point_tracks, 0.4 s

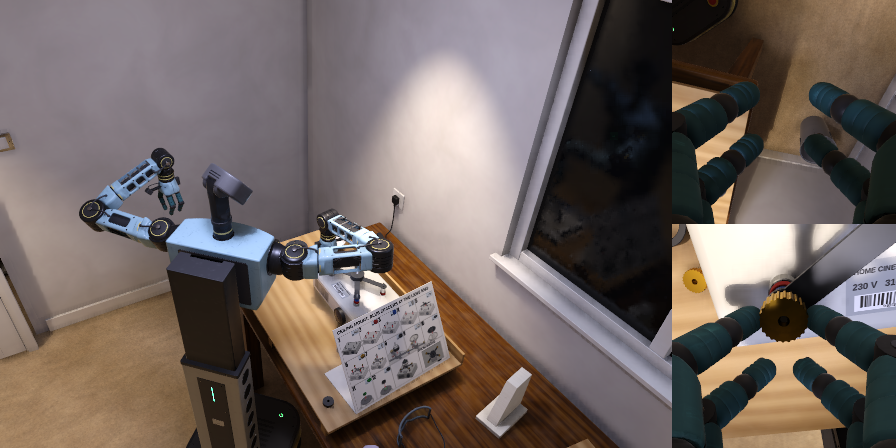R -34 159 2072, -3 80 60, 38 56 -74, 23, tips 18 -19 132, 19 20 132, -19 14 130, -19 -13 130. L -647 -64 2068, -3 80 60, -70 -44 56, 28, tips 19 22 131, 19 -22 131, -19 -21 131, -19 21 131. Base. Camera 1607, 3 -80 -60
0: (327.0, 239.6, 2.000)
1: (324.5, 259.9, 2.088)
2: (328.4, 266.6, 2.057)
3: (0.018, -0.019, 0.132)
4: (0.019, 0.020, 0.132)
5: (-0.019, 0.014, 0.130)
6: (-0.019, -0.013, 0.130)
10: (166.2, 181.0, 1.996)
11: (168.2, 204.1, 2.081)
12: (174.5, 209.3, 2.055)
13: (0.019, 0.022, 0.131)
14: (0.019, -0.022, 0.131)
15: (-0.019, -0.021, 0.131)
16: (-0.019, 0.021, 0.131)
base: (0.000, 0.000, 0.000)

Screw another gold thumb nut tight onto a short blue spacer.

0: (327.4, 237.0, 2.013)
1: (328.3, 258.7, 2.095)
2: (325.2, 262.5, 2.076)
3: (0.019, 0.000, 0.123)
4: (0.019, -0.009, 0.117)
5: (-0.019, -0.008, 0.119)
6: (-0.019, 0.008, 0.119)
10: (166.3, 181.0, 1.996)
11: (168.2, 204.1, 2.081)
12: (174.6, 209.3, 2.055)
15: (-0.019, -0.022, 0.131)
16: (-0.019, 0.021, 0.130)
